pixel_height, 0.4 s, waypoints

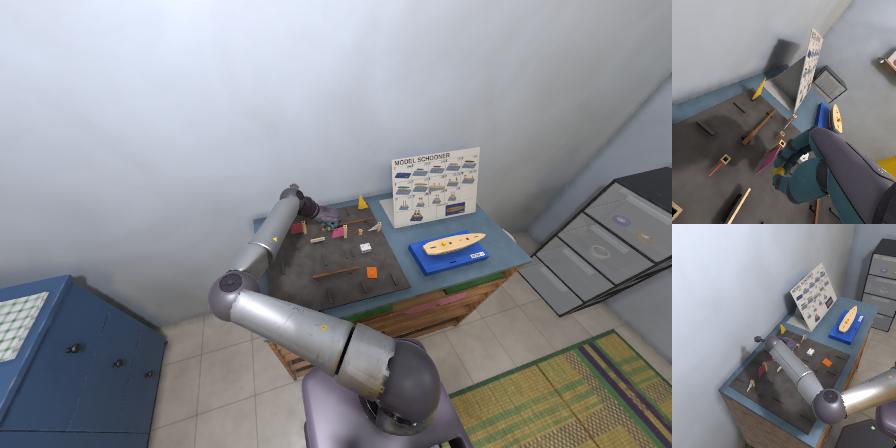R -24 701 616, 6 100 2, 92 -7 38, 5, tips 15 36 124, 24 57 125, 7 55 125, -10 42 56, -22 42 51. Base. Head -16 47. Camera 809, 0 74 67, 100 0 0

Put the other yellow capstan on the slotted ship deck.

R358223137501489499495t501512496i498493497m500495498r500500500l500500500 B500500500
